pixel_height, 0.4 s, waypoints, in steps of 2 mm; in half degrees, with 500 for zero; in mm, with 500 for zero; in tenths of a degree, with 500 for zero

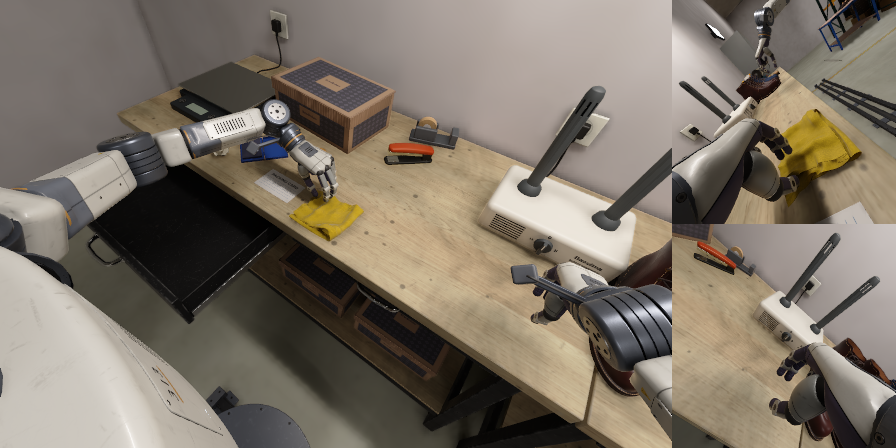R 361 478 228, 4 100 8, 55 -9 83, 34, tips 15 22 125, 24 71 125, 6 71 125, -10 40 66, -21 39 60. L -19 579 580, 27 94 -21, -75 34 57, 30, tips 15 -21 125, 24 -66 126, 6 -66 126, -10 -41 66, -21 -39 59. Base. Camera 1510, 2 77 64, 100 -3 0

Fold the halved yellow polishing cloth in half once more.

R541304516500501500499t501500500i500500500m500499500r500500499l500500500 L321195463520500527494t500494499i500500500m500500500r500500500l499500499
